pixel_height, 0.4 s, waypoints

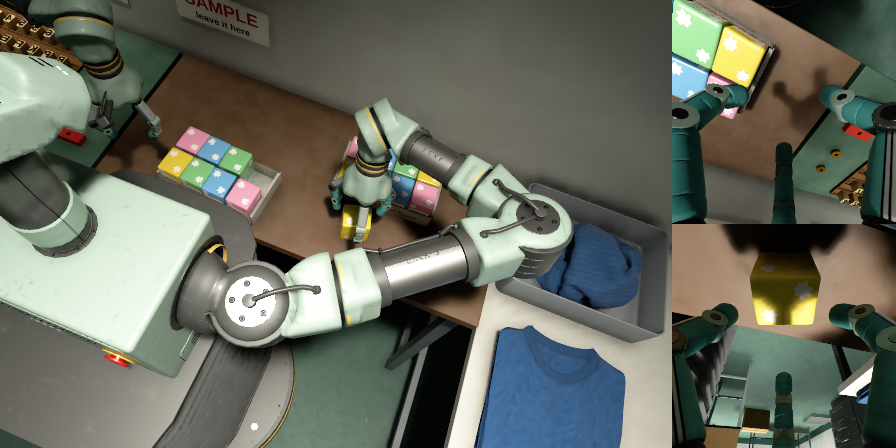R 121 804 410, -2 98 -19, 82 -9 -57, 87, tips 0 -52 147, 44 26 147, -44 25 146. L -333 742 565, 0 100 0, -83 0 -56, 69, tips 0 43 147, 37 -21 147, -37 -21 147. Base. Camera 907, 8 90 44, 100 -9 0

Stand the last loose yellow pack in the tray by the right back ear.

R355223070500501500479t500513500i489494500m510495500 L133123165500500500501t500500500i500500500m500500500 B500500500
